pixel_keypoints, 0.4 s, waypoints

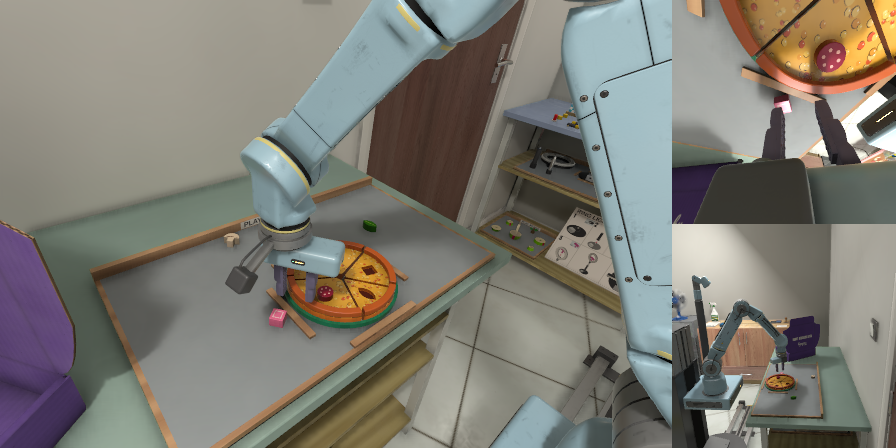R -73 90 529, -7 83 55, 97 19 -15, 32. Base. Camera 1240, 8 -83 -55

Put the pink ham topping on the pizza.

R431509493416606491451617494 B500500500
